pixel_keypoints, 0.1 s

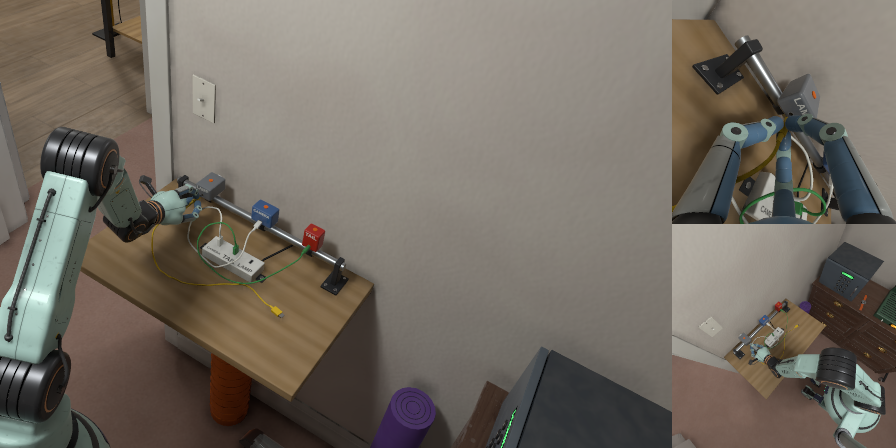R -378 -63 1535, 40 -23 89, 91 -6 -42, 5, tips 0 -9 146, 9 5 146, -10 5 146. Base. Camera 1150, 16 -72 -67

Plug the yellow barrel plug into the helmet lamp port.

R329477501356463500362463502t500511494i485492491m516489489
